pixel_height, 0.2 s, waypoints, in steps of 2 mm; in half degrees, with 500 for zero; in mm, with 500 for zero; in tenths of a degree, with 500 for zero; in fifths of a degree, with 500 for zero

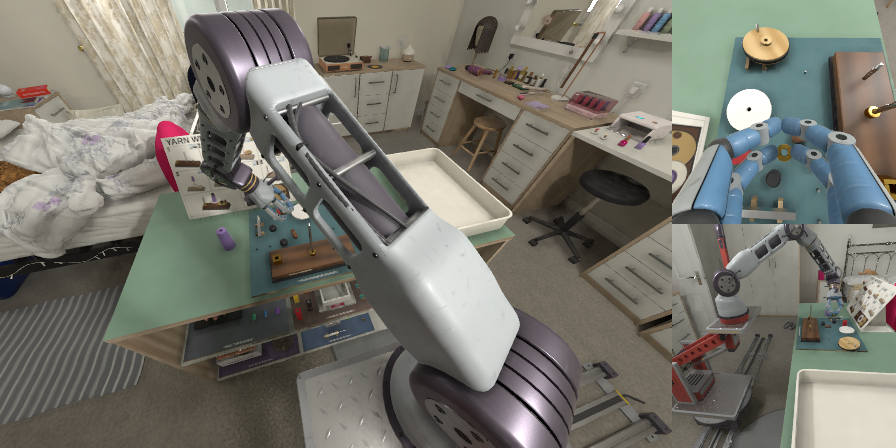R -168 531 551, 50 84 19, 33 1 -95, 0, tips 18 -9 143, 18 5 141, -18 15 146, -18 -15 146. Base. Head -16 47. Camera 1420, 0 74 68, 100 0 0

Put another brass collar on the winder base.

R298208453500443498500t500497501i500502502m500491497r500508497 B500500500
